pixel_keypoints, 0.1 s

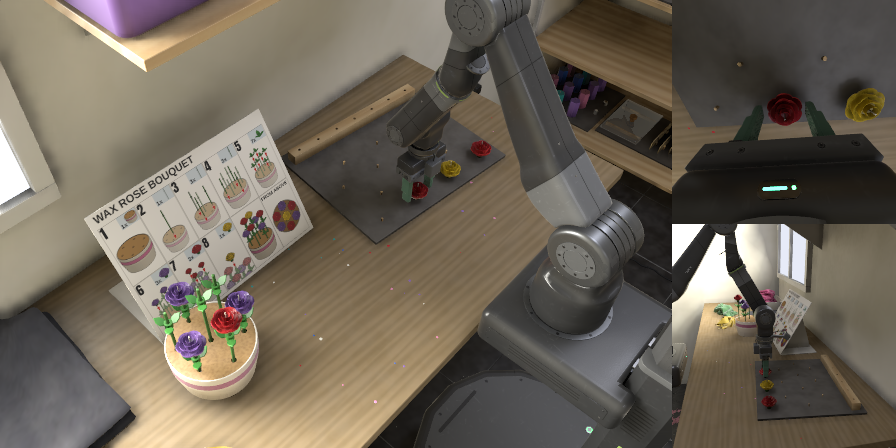R 189 -82 1560, 0 65 76, 75 -51 43, 60. Base. Camera 1988, 0 -65 -76

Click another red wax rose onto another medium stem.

R585389500571456503590437497 B500500500
